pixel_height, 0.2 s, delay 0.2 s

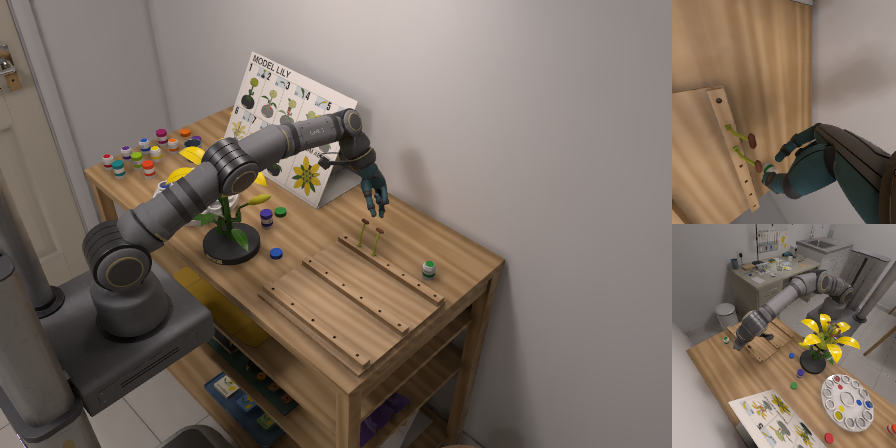R 100 890 1111, 15 64 -75, 59 55 59, 5, tips 18 25 104, 18 57 105, 5 28 64. Base. Camera 1022, 0 64 77, 100 0 0

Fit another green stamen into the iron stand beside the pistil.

R379224108500500500500t500501500i500500500m500500500 B500500500
